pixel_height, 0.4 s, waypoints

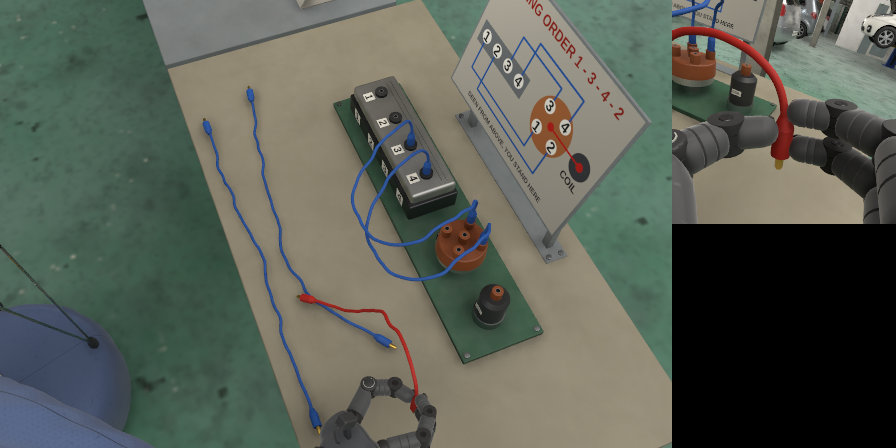R 122 1080 333, 80 15 59, 60 -21 -77, 6, tips 0 -16 157, 15 11 161, -15 14 160. Base. Camera 1251, -1 85 52, 100 1 0

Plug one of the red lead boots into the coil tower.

R464322187518525498494t500517490i500484491m500484491 B500500500
